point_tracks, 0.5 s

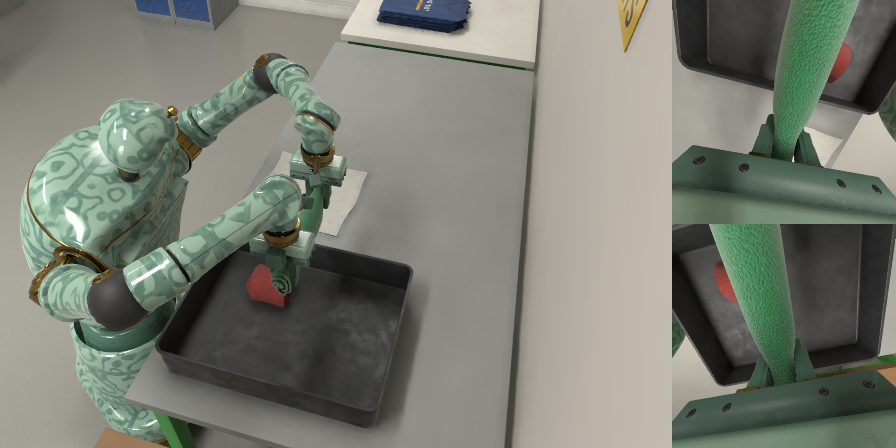R -97 103 1067, 0 69 72, 96 20 -19, 23. L -38 -51 1212, -1 69 72, -97 -19 17, 23. Base. Camera 1063, 1 -69 -72
0: (280.6, 234.2, 0.981)
1: (274.4, 273.8, 1.071)
2: (295.5, 278.6, 1.063)
10: (317.0, 157.3, 1.125)
11: (308.4, 198.0, 1.215)
12: (327.3, 201.6, 1.208)
base: (0.000, 0.000, 0.000)

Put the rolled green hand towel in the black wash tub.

0: (280.3, 234.0, 0.982)
1: (275.4, 273.9, 1.071)
2: (294.1, 278.2, 1.064)
10: (317.0, 157.2, 1.127)
11: (309.5, 198.0, 1.217)
12: (326.4, 201.2, 1.210)
base: (0.005, -0.058, 0.000)
